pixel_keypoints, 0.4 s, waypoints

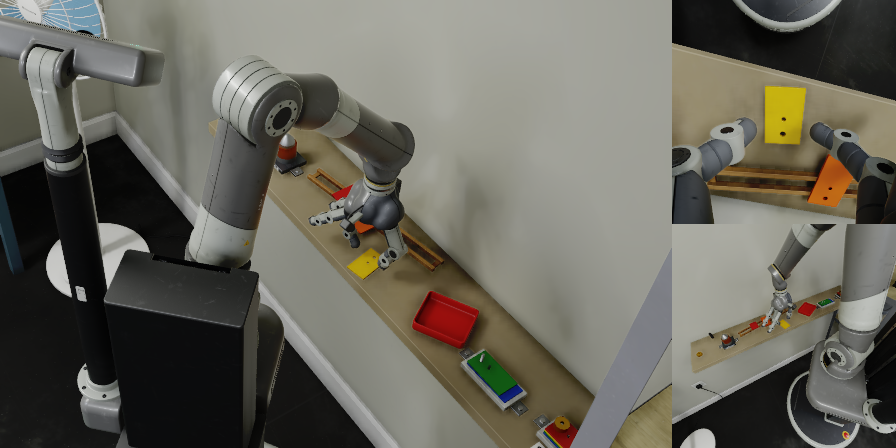R 67 51 1823, -8 69 72, -73 -53 43, 52, tips 0 -39 176, 30 124 157, 0 36 178, -30 124 157. Base. Camera 2268, 8 -69 -72

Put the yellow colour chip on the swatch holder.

R539473500554559496512514505t500475506i500501500m500525505r500501500 B500500500
